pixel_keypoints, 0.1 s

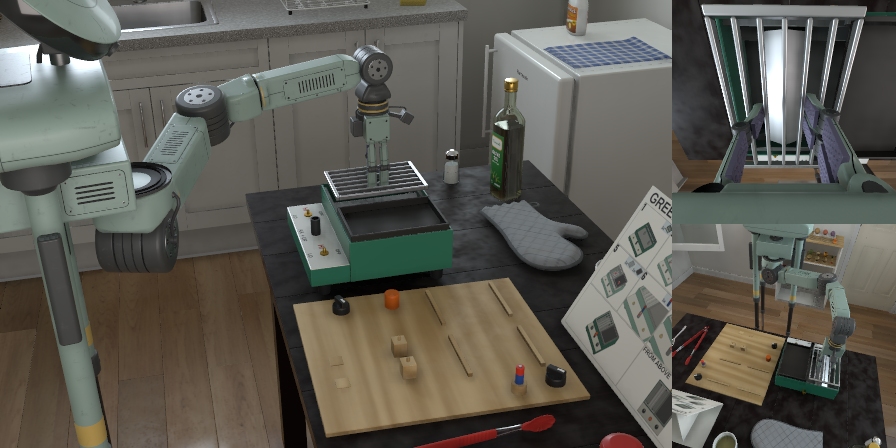R 83 -103 1924, 4 89 45, 21 43 -88, 48. Base. Camera 939, -4 -89 -45

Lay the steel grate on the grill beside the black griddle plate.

R535360504534429502540445506 B500500500
